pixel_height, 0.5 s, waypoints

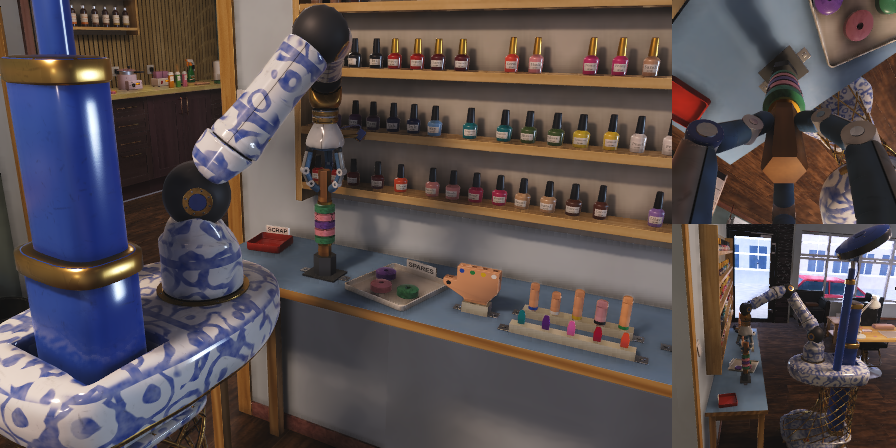R -24 335 1339, 0 100 -1, -16 -1 -99, 22, tips 0 -18 145, 16 10 146, -18 10 146. Base. Camera 563, 0 31 95, 100 0 0

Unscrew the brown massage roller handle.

R324185226500538499515t500491500i508505500m493504500 B500500500
